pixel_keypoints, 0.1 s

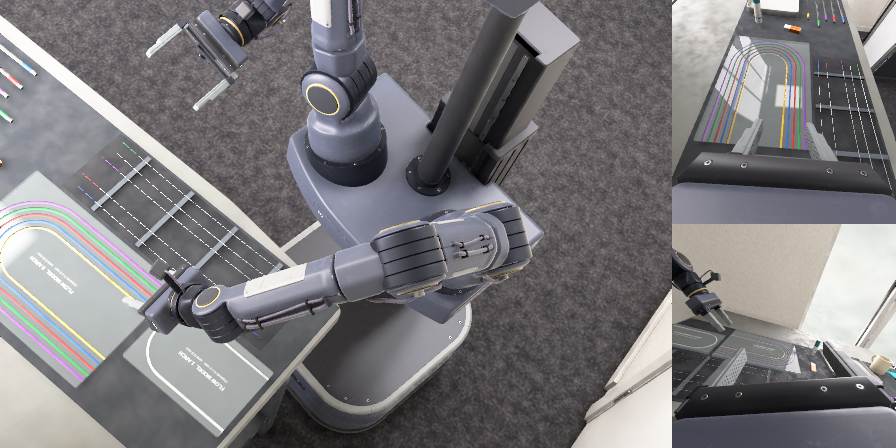R -277 -255 1695, -66 66 -36, -65 -74 -16, 110. L -323 110 1644, -66 -12 74, 61 -66 44, 60. Camera 1661, 15 -44 -89

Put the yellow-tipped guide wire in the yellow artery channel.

R389220500366323500316238500 L351617497327572496295621496
